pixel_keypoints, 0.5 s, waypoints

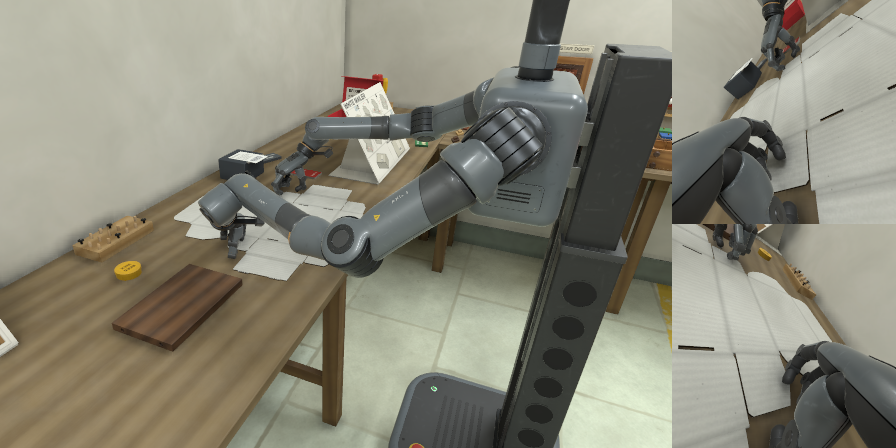R -157 -104 1490, -9 89 44, -89 13 -44, 29, tips 16 16 108, 27 78 109, 6 44 74, -13 40 67. L -261 62 1173, -8 83 56, 7 56 -82, 29, tips 16 -15 108, 27 -78 109, 6 -44 75, -13 -40 67. Base. Camera 1395, 2 -88 -47

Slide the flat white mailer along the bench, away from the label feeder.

R455401501461452502445454499t502497501i500500500m500499500r500500500 L399478500400545497402525503t503503501i500500500m500500500r500500500 B405500499
